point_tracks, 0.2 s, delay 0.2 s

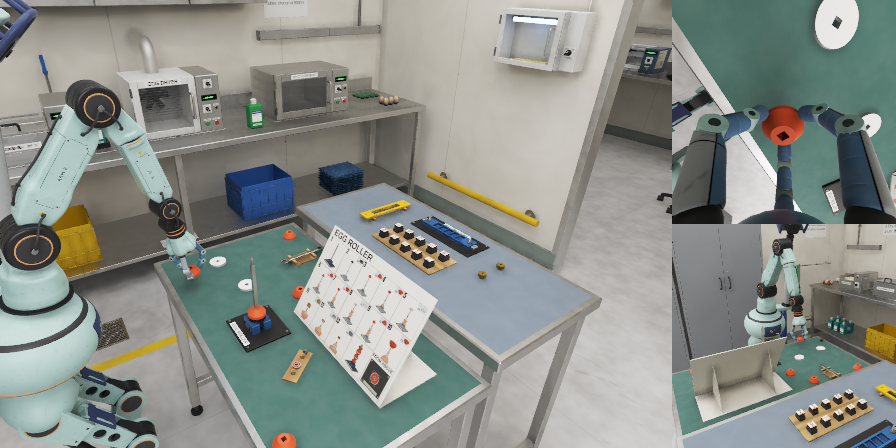R -477 148 1468, 12 79 60, 95 8 -30, 46, tips 0 -29 147, 24 14 147, -32 19 146. Base. Camera 902, 1 -88 -48
0: (178.7, 239.9, 1.396)
1: (182.1, 266.8, 1.478)
2: (199.2, 269.1, 1.458)
3: (0.000, -0.029, 0.147)
4: (0.024, 0.014, 0.147)
5: (-0.032, 0.019, 0.146)
base: (0.000, 0.000, 0.000)

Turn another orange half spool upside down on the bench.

0: (177.8, 244.6, 1.407)
1: (195.1, 262.3, 1.509)
2: (207.0, 262.0, 1.487)
3: (0.000, -0.023, 0.144)
4: (0.016, 0.010, 0.143)
5: (-0.025, 0.015, 0.144)
